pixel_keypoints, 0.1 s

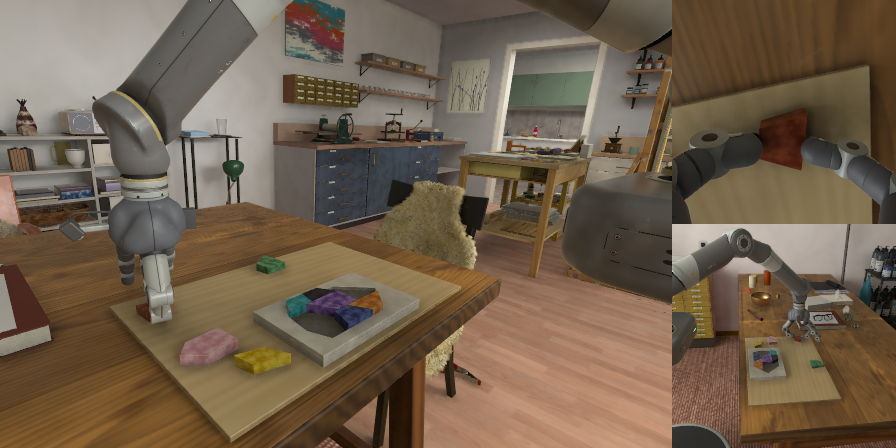R -278 127 573, -6 95 30, -53 -29 80, 29, tips 0 -29 157, 30 113 166, 0 23 159, -30 113 166. Camera 1070, 4 -96 -27

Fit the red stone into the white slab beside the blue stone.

R314504496323623507319607486t500502499i500495504m500496499r500495504
